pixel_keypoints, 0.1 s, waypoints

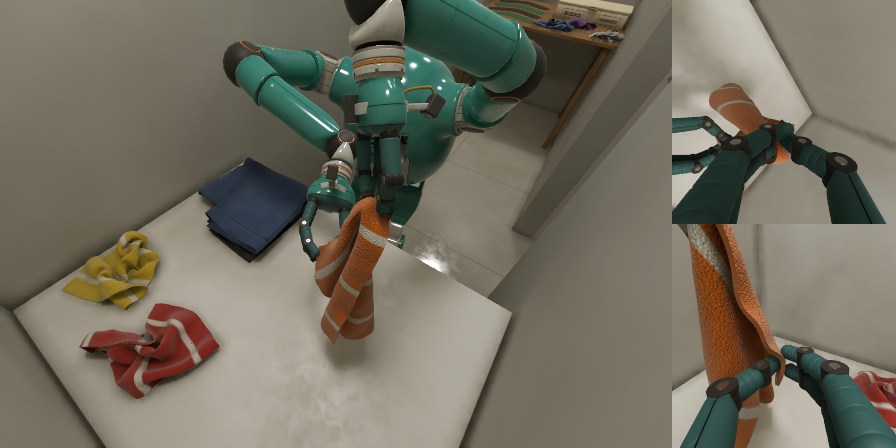R -29 46 529, -18 88 -45, -98 -20 1, 0, tips 0 -12 147, 12 5 148, -12 6 148. L 59 -25 395, 6 96 28, 20 27 -94, 0, tips 0 4 144, 12 2 144, -12 -8 147. Base. Camera 1490, 2 -65 -76

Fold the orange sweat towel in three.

R479418469471513506460508497t500531481i500475485m500476487 L540329533540475529537470528t500477485i500514491m500523487 B500500500
